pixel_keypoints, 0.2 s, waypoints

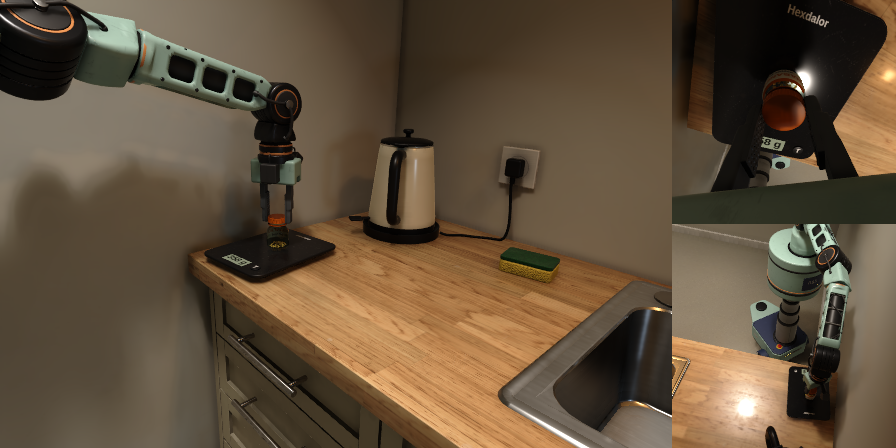R -117 -3 878, -2 95 31, 98 9 -20, 36. Camera 338, 3 -95 -31

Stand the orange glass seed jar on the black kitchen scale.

R440409500423494503460500497
